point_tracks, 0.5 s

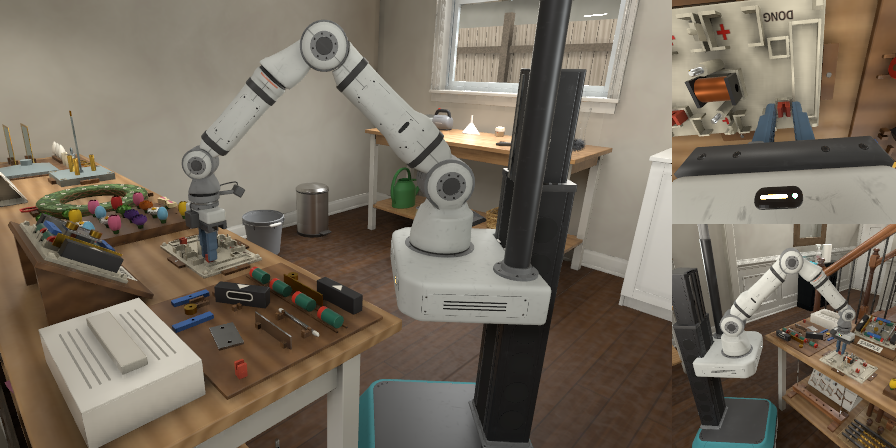R -307 72 1095, -1 95 33, 67 24 -70, 21. Base. Camera 459, 0 -94 -33
0: (204.0, 205.1, 1.055)
1: (204.4, 250.1, 1.109)
2: (212.5, 255.0, 1.080)
base: (0.000, 0.000, 0.000)

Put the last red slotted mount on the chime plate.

0: (204.7, 196.9, 1.016)
1: (205.1, 243.9, 1.070)
2: (213.3, 248.9, 1.041)
